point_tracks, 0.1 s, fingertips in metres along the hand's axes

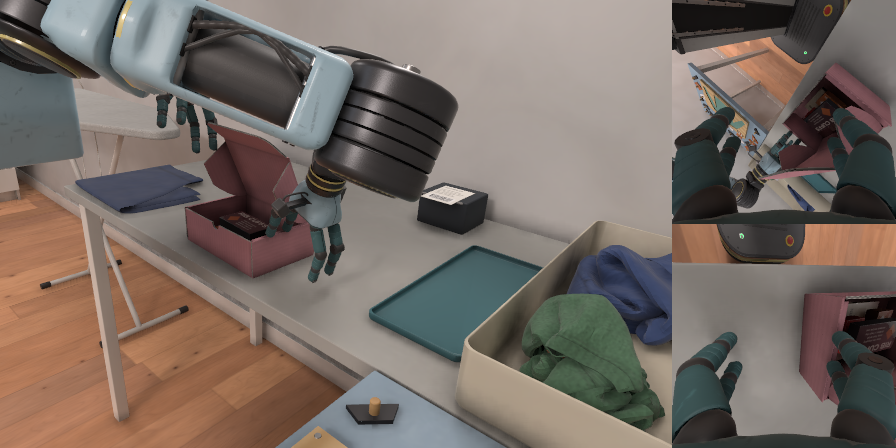R -61 43 804, -31 75 58, -66 -61 44, 99, tips 19 -57 131, 19 58 131, -19 58 131, -19 -57 131. L -273 -170 878, 8 97 -25, 22 22 95, 103, tips 18 59 131, 19 -60 131, -19 -59 132, -19 59 132. Base. Camera 404, 5 -93 -38
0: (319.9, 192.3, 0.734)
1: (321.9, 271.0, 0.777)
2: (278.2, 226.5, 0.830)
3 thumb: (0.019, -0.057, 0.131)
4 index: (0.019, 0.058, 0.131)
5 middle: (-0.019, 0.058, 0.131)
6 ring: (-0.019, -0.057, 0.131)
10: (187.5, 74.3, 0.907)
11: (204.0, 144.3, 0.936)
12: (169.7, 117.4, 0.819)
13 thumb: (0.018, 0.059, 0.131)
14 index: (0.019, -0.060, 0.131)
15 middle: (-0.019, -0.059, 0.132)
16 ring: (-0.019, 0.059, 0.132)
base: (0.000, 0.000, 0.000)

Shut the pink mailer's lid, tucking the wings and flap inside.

0: (318.2, 195.1, 0.738)
1: (318.2, 270.5, 0.782)
2: (280.9, 234.2, 0.828)
4 index: (0.019, 0.047, 0.133)
5 middle: (-0.019, 0.049, 0.133)
10: (211.5, 68.4, 0.840)
11: (228.6, 141.9, 0.900)
12: (175.4, 129.0, 0.792)
13 thumb: (0.018, 0.061, 0.131)
14 index: (0.019, -0.062, 0.131)
15 middle: (-0.019, -0.061, 0.131)
16 ring: (-0.019, 0.062, 0.131)
